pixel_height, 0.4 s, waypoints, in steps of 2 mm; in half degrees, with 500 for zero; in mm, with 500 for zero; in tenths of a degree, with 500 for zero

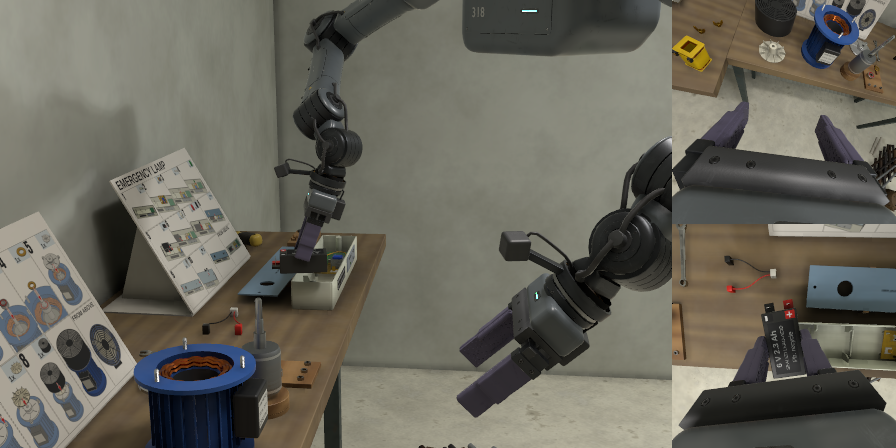R -70 436 1615, -34 94 -2, -6 0 100, 46. L 140 371 859, -70 69 19, 16 -11 98, 94. Base. Camera 1383, 0 23 97, 100 2 0

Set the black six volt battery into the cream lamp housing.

R306244474500562500490 L474374506
